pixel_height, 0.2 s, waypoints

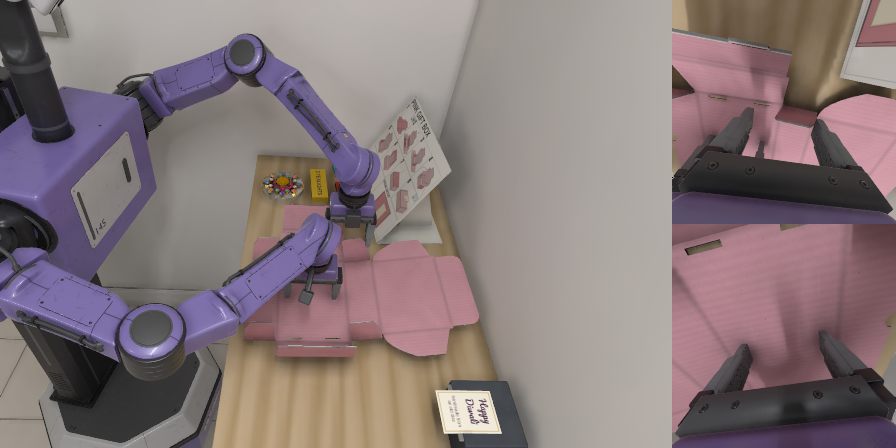R 23 823 659, -1 99 17, -100 0 -4, 94. L 101 759 767, 2 100 0, 100 -2 3, 81. Base. Camera 840, 6 68 73, 100 -10 0

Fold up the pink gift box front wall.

R310293008500501500500 L335237086500500502499 B500500500
